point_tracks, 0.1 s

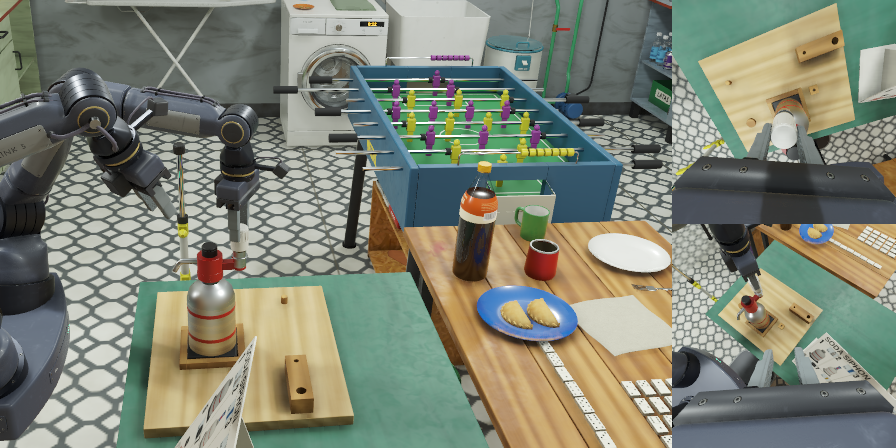R -282 -29 1238, 28 61 75, 78 32 -55, 30. L -195 14 1554, -4 89 46, -28 43 -86, 34. Base. Camera 1041, 5 -89 -46
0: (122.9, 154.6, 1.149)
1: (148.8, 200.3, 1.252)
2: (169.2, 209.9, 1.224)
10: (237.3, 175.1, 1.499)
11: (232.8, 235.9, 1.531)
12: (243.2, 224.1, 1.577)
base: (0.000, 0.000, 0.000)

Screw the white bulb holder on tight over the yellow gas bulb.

0: (122.8, 154.5, 1.148)
1: (148.7, 200.2, 1.252)
2: (169.2, 209.8, 1.224)
10: (236.8, 176.0, 1.500)
11: (235.7, 232.9, 1.546)
12: (239.5, 228.5, 1.563)
